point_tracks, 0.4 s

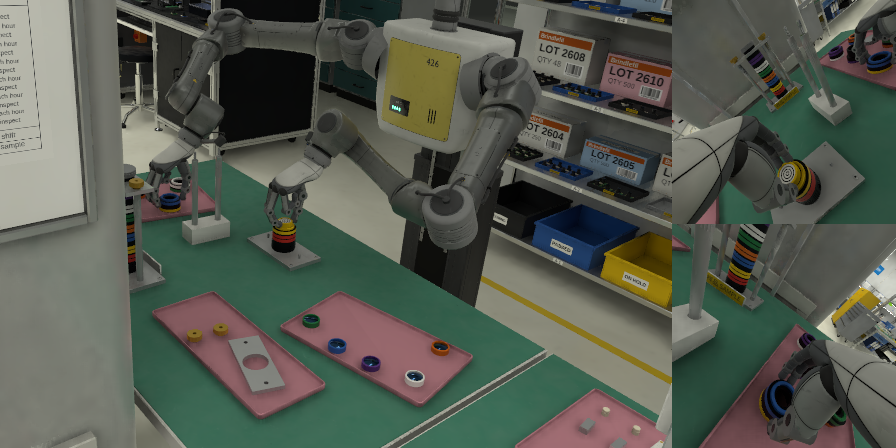R -421 -65 1734, -9 90 43, -79 20 -58, 57, tips 13 15 134, 26 88 136, 6 87 136, -11 43 72. L -117 -12 1565, -9 90 43, 81 -18 55, 27, tips 15 -28 134, 26 -71 135, 7 -72 135, -11 -47 60. Base. Camera 755, 9 -90 -43
0: (168.4, 152.6, 1.683)
1: (183.0, 194.7, 1.757)
2: (155.0, 200.0, 1.712)
3: (0.013, 0.015, 0.134)
4: (0.026, 0.088, 0.136)
5: (0.006, 0.087, 0.136)
6: (-0.011, 0.043, 0.072)
10: (287.3, 168.8, 1.513)
11: (292.8, 215.8, 1.578)
12: (275.2, 219.5, 1.552)
13: (0.015, -0.028, 0.134)
14: (0.026, -0.071, 0.135)
15: (0.007, -0.072, 0.135)
16: (-0.011, -0.047, 0.060)
base: (0.000, 0.000, 0.000)

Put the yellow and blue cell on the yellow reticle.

0: (168.5, 153.8, 1.684)
1: (182.8, 195.7, 1.758)
2: (154.9, 201.1, 1.713)
4: (0.026, 0.087, 0.136)
10: (287.4, 168.7, 1.513)
11: (290.1, 216.3, 1.573)
12: (278.2, 218.8, 1.556)
13: (0.015, -0.042, 0.130)
14: (0.025, -0.063, 0.134)
15: (0.007, -0.066, 0.133)
16: (-0.011, -0.046, 0.061)
